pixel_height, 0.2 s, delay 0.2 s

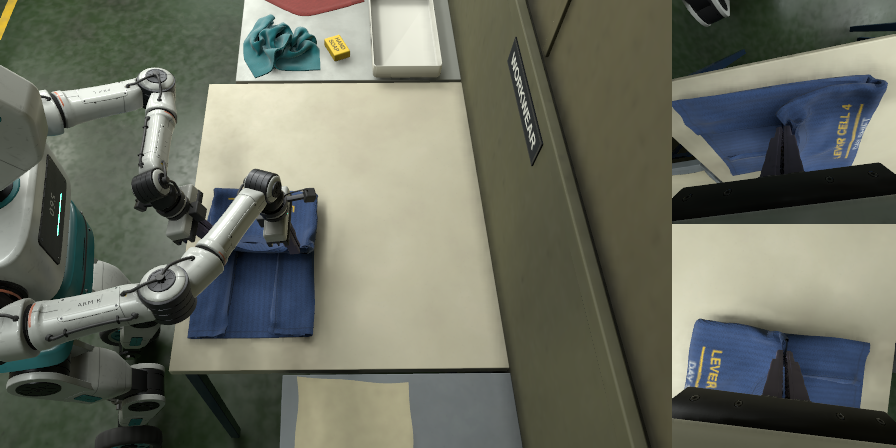R -100 1232 687, 19 98 -1, -2 0 -100, 5. L -279 1232 697, 41 91 -1, 3 0 100, 2. Base. Camera 1310, 0 85 52, 100 0 0

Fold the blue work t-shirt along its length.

R291236078501494499498 L217236077500494501501 B502500479
